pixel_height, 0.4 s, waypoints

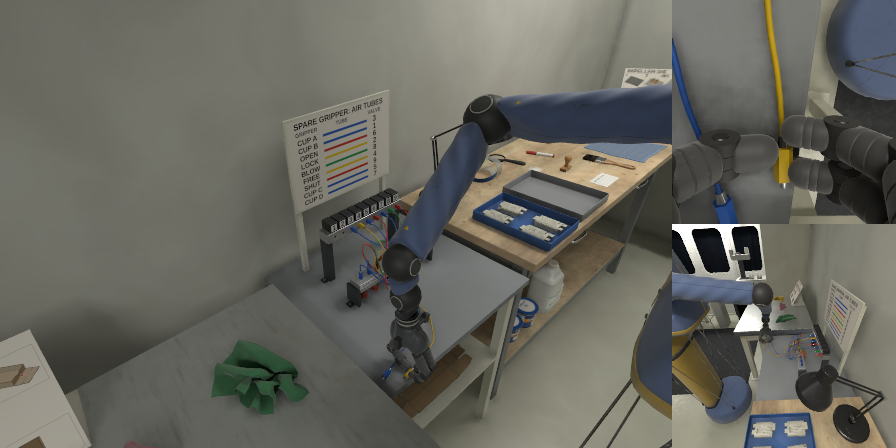R 144 936 681, 8 99 -9, 65 -12 -75, 3, tips 0 -15 158, 15 7 161, -15 14 160. Base. Camera 941, -4 54 84, 100 7 0

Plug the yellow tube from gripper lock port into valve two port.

R412364028500500500497t500504499i500497498m500497499 B500500500
